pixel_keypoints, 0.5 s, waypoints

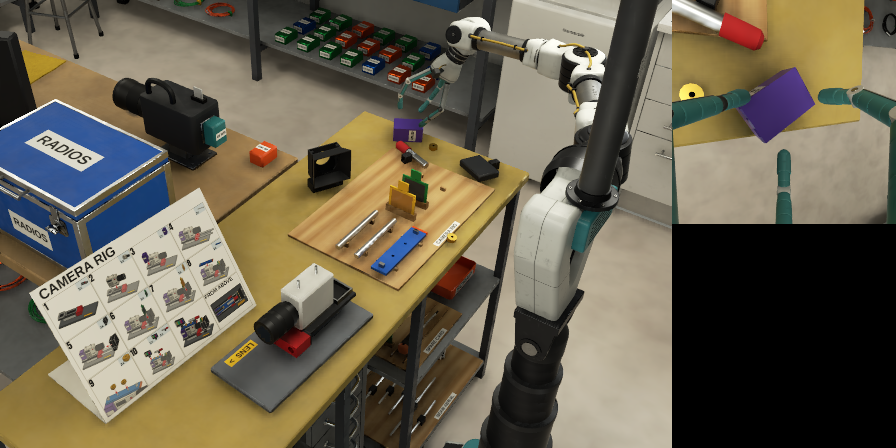R 227 -321 2300, -47 65 59, -38 -76 54, 77, tips 0 -45 199, 39 23 199, -39 22 199. Base. Camera 1300, 1 -77 -64

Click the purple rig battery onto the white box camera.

R596307511582371510566334512t500499500i500500500m500500500 B500500500
